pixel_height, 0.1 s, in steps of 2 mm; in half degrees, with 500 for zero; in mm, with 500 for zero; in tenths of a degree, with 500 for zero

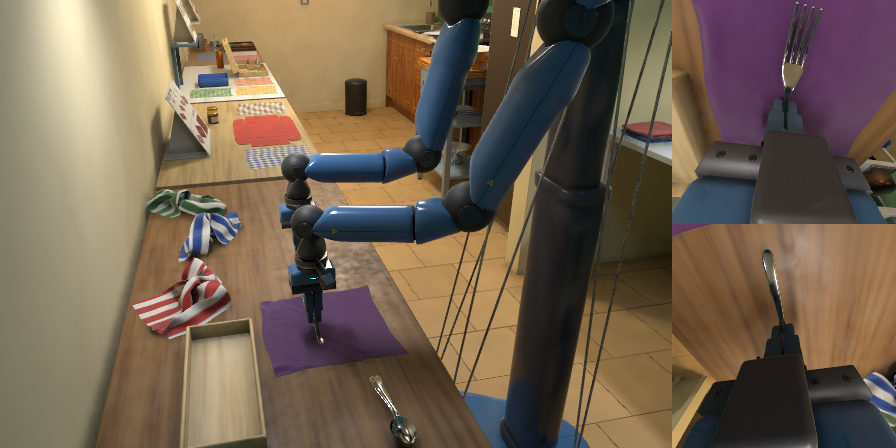R -106 677 1307, 0 100 0, -98 0 -20, 6. L -62 703 1038, 1 100 0, 97 -1 22, 7. Base. Camera 1540, -1 42 91, 100 2 0

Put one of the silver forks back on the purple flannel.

R296253432499500500497 L312318414499502501498 B500500500
